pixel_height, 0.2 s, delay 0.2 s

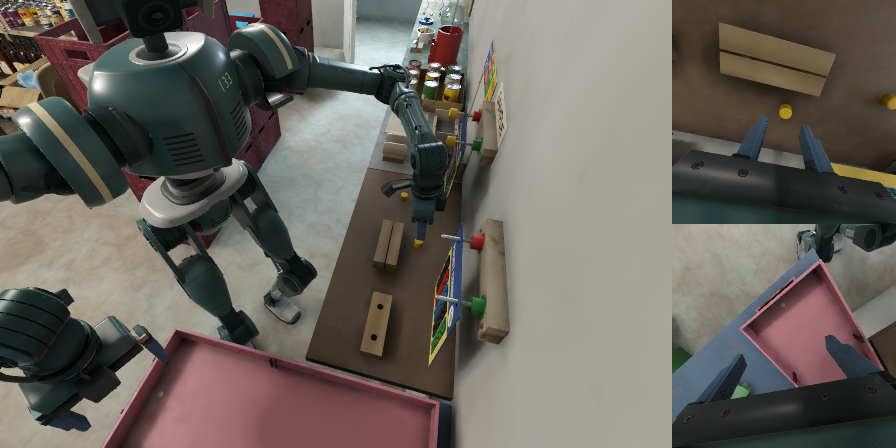R -313 524 140, 0 100 0, 65 0 76, 110. L 210 635 535, 11 99 -3, 26 1 97, 44. Base. Camera 706, 0 76 65, 100 0 0

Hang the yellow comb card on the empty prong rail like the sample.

R122386182 L421228065501501500500 B500500500
